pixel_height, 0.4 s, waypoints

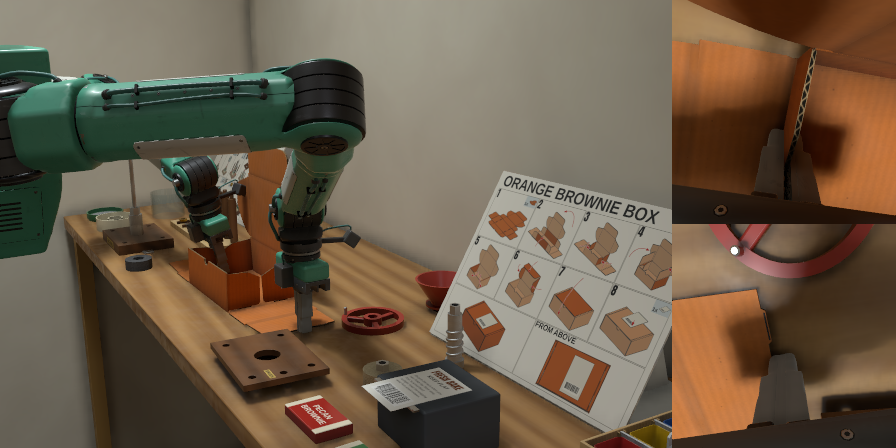R -68 505 1301, 0 100 -1, 49 -1 -87, 0. L -252 499 1630, 19 98 11, 49 0 -87, 2. Base. Camera 521, -1 24 97, 100 3 0

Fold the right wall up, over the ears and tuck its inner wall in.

R299304046509500505500 L222273008500500501498
